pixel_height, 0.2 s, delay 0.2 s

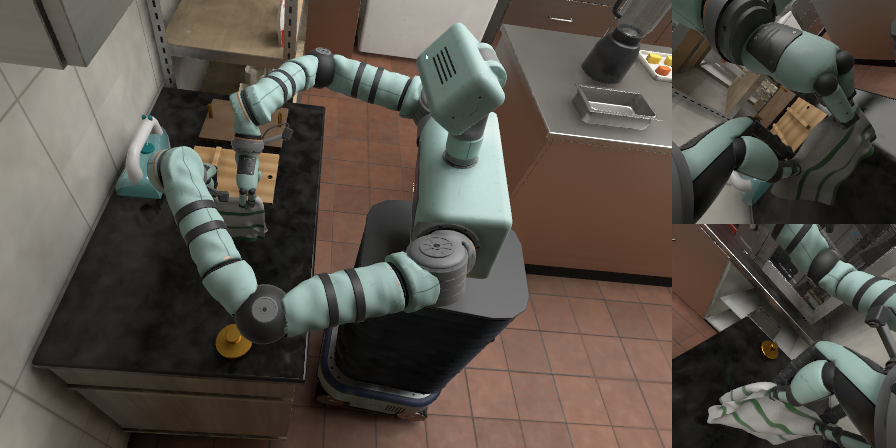R -99 715 595, 0 100 1, -7 1 -100, 0, tips 10 31 105, 16 42 105, 3 44 106. L -187 715 601, 0 100 0, -7 0 -100, 0, tips 14 -29 105, 19 -41 105, 3 -39 104. Base. Camera 935, 10 79 61, 99 -12 0

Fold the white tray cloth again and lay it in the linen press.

R250202220t504522492i501488495m501493497 L209196220t501477491i497515493m501504498 B501498498
